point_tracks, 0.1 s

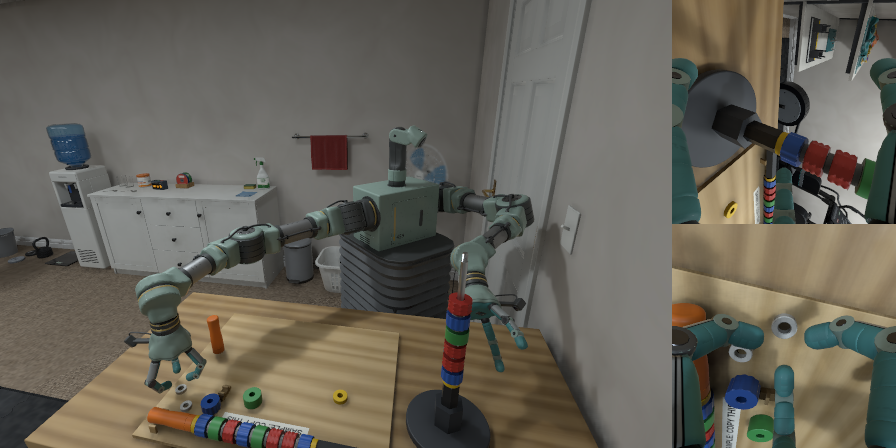R -380 375 815, 2 94 35, 50 -31 81, 37, tips 0 -26 133, 23 13 133, -23 14 133. L 316 269 699, -8 77 -63, 42 -55 -72, 142, tips 0 82 147, 71 -41 147, -71 -41 147. Base. Camera 671, -4 -93 -35
0: (168.0, 337.6, 0.773)
1: (167.0, 386.7, 0.791)
2: (187.9, 370.5, 0.838)
3: (0.000, -0.026, 0.133)
4: (0.023, 0.013, 0.133)
5: (-0.023, 0.014, 0.133)
10: (476.6, 300.0, 0.775)
11: (519.5, 341.5, 0.640)
12: (460.5, 362.9, 0.757)
13: (0.000, 0.082, 0.147)
14: (0.071, -0.041, 0.147)
15: (-0.071, -0.041, 0.147)
base: (0.000, 0.000, 0.000)

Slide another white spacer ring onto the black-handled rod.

0: (168.2, 338.1, 0.774)
1: (167.2, 387.1, 0.792)
2: (188.0, 371.0, 0.838)
3: (0.000, -0.027, 0.133)
10: (476.6, 300.6, 0.776)
11: (519.5, 342.2, 0.641)
12: (460.6, 363.4, 0.758)
